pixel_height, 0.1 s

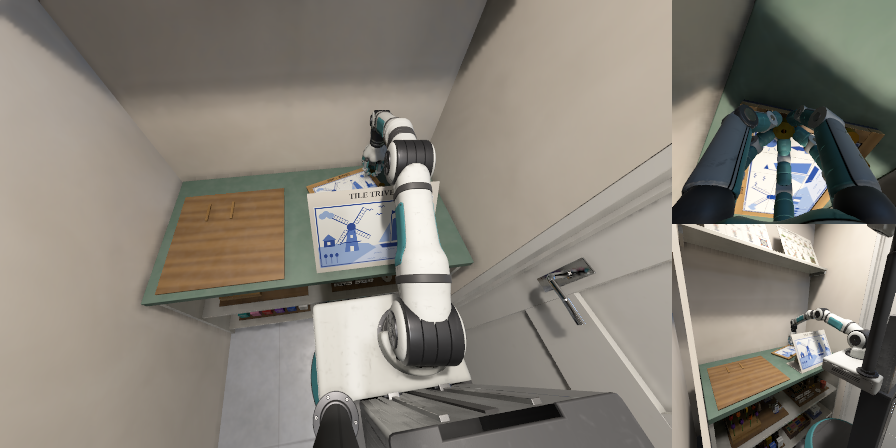R 170 734 794, 0 100 1, -26 1 -96, 20, tips 0 -18 146, 18 -5 147, 10 15 146, -11 15 147, -18 -6 146. Base. Head -8 56. Camera 778, 0 83 56, 100 0 0

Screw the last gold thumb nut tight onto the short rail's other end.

R371170043500500500485t499513493i487503494m488486490r510488492l513504493 B500500500 E500500
